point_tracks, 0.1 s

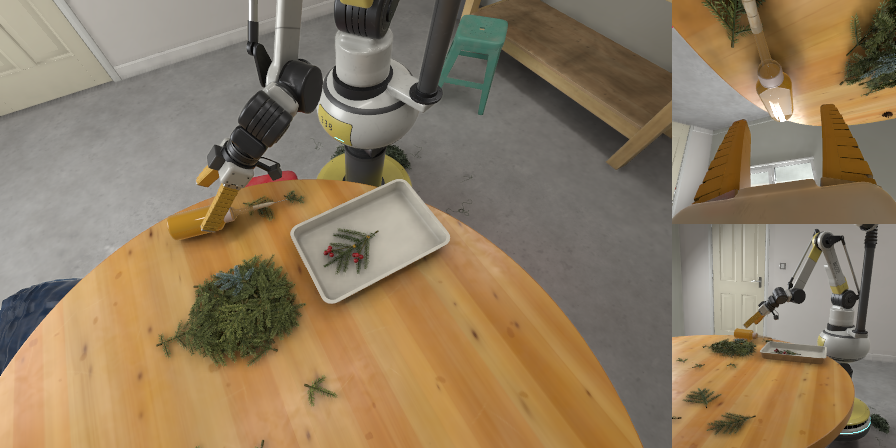R -290 -41 675, -64 55 54, 30 82 -48, 101. Camera 649, -4 -50 -87
0: (228.4, 169.8, 0.611)
1: (201.3, 183.7, 0.704)
2: (206.2, 227.1, 0.646)

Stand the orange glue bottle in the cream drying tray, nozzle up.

0: (221.6, 172.9, 0.618)
1: (196.1, 185.7, 0.712)
2: (199.5, 229.1, 0.654)
